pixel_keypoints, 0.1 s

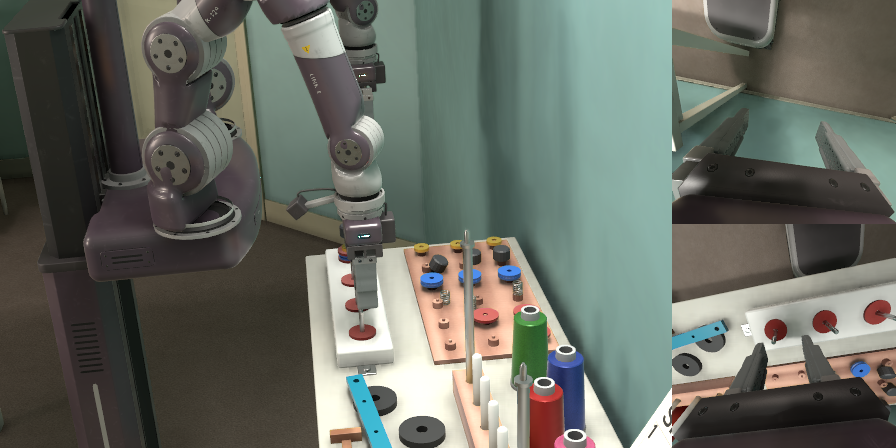R 42 95 1505, 7 91 41, -6 -40 91, 49. L 54 -198 2040, 7 91 41, -8 -40 91, 94. Base. Camera 776, -7 -91 -41

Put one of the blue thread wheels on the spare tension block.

R540448516547578517542546516 L523257500 B500500500
